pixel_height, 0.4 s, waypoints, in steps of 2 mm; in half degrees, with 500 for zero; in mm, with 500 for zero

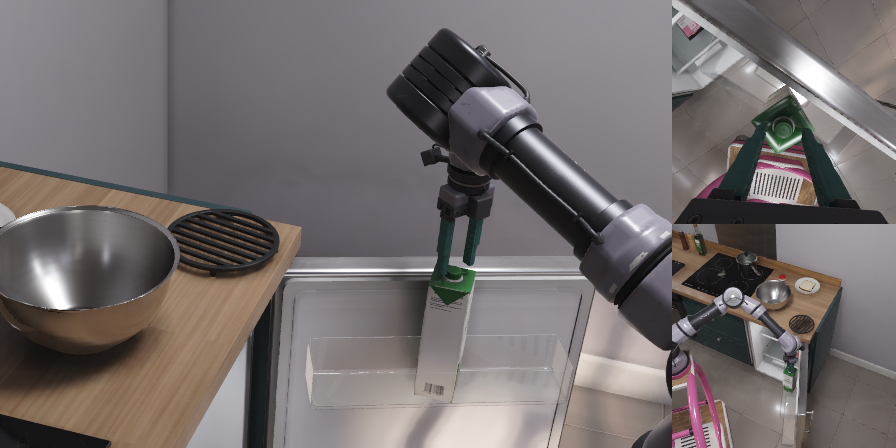R 260 926 1492, 0 100 0, 81 0 59, 46. Camera 1821, 4 50 86, 100 -8 0

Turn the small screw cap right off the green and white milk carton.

R453268441500500499500
